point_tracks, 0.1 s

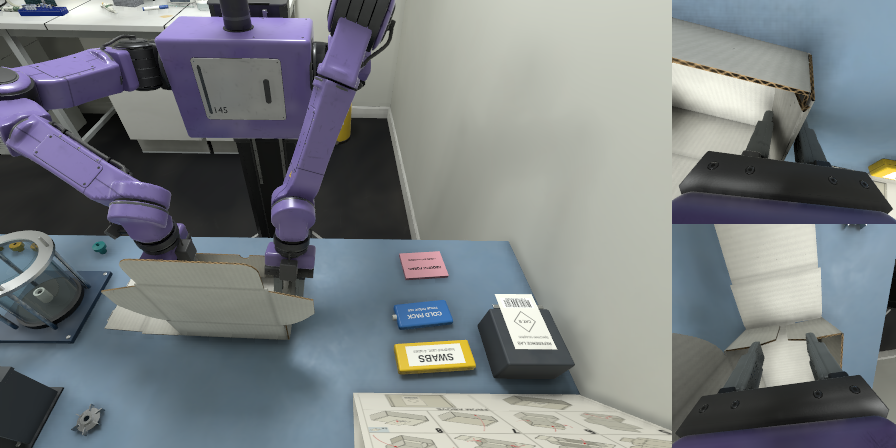R -309 115 659, -1 69 73, 3 -73 69, 60. L -100 158 687, -10 89 44, 99 9 6, 31. Base. Camera 655, 2 -68 -73
0: (160.9, 241.5, 0.572)
1: (176.1, 296.9, 0.632)
2: (189.7, 263.5, 0.686)
10: (290.2, 248.8, 0.634)
11: (299.9, 298.2, 0.689)
12: (275.6, 296.4, 0.686)
base: (0.000, 0.000, 0.000)

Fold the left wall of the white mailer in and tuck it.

0: (161.7, 245.7, 0.576)
1: (176.8, 300.1, 0.637)
2: (190.3, 266.3, 0.691)
10: (291.0, 249.5, 0.650)
11: (301.6, 300.5, 0.694)
12: (279.0, 299.2, 0.693)
